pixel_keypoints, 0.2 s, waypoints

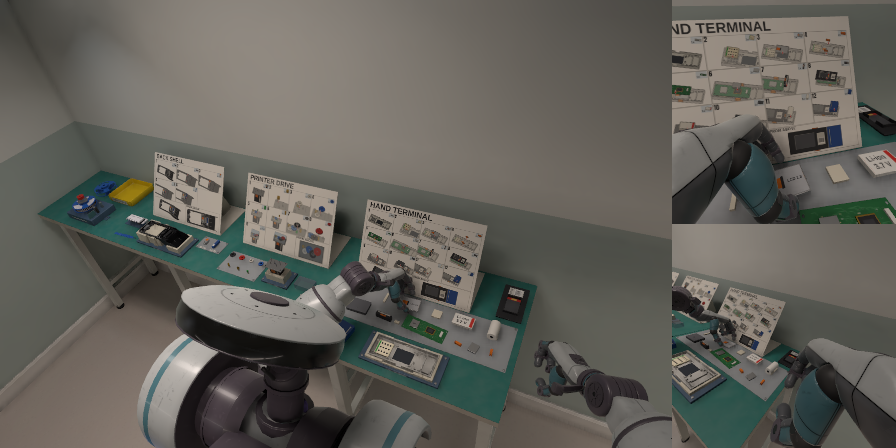R 505 376 1141, -21 58 78, 20 -76 62, 14, tips 24 34 133, 26 82 135, 8 54 93. L 246 256 1554, 54 75 39, -40 63 -67, 36, tips 21 -19 153, 22 -97 155, 9 -54 93. Base. Camera 1259, -13 -75 -64

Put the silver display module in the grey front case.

R729697500t500500500i500499500m500500500 L554576503569620505573606501t500500500i499500500m500500500 B500500500
